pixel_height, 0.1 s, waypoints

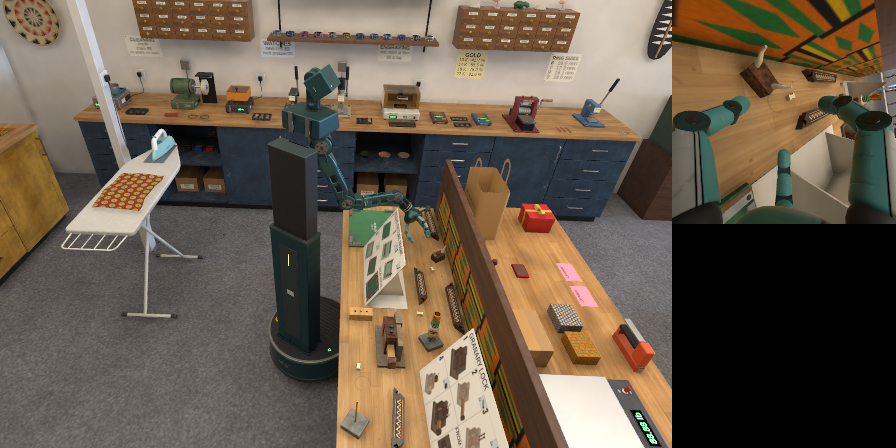R 476 1304 1699, 39 54 -74, -65 -41 -64, 91, tips 0 -53 153, 46 27 152, -47 27 153. Base. Camera 1411, 1 59 81, 100 -3 0

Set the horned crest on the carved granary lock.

R420235106500500500501t500500500i500500500m500500500 B511500476
